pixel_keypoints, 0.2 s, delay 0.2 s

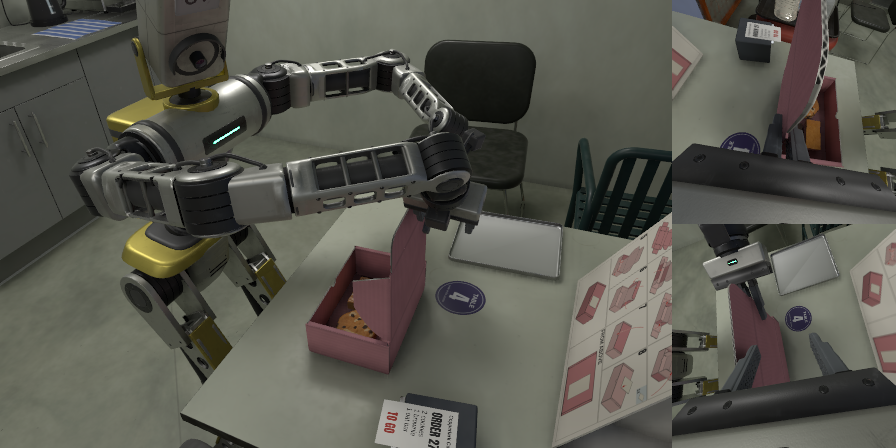R 177 -7 841, 21 33 92, 92 25 -30, 69. L 165 4 991, -27 95 -16, -91 -20 38, 7. Base. Camera 1521, -6 -82 -58

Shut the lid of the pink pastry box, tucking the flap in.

R605421563578453554627475560 L600414500580500499589503501 B500500500
